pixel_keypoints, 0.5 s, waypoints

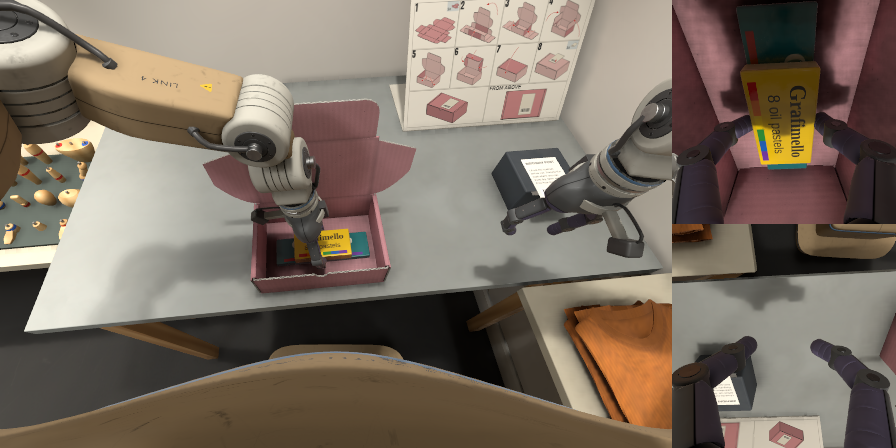R 307 7 466, 0 40 92, -100 1 0, 50, tips 0 -34 146, 0 33 146. L -30 38 590, 17 48 86, -9 -86 50, 53, tips 0 34 146, 0 -35 147. Base. Head 0 60. Camera 564, 0 -50 -87

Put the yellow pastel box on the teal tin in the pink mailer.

R756446501719505501671505501t500500500i500500500 L463458404480480433482549408t500512500i500490500 B500500500 E500499
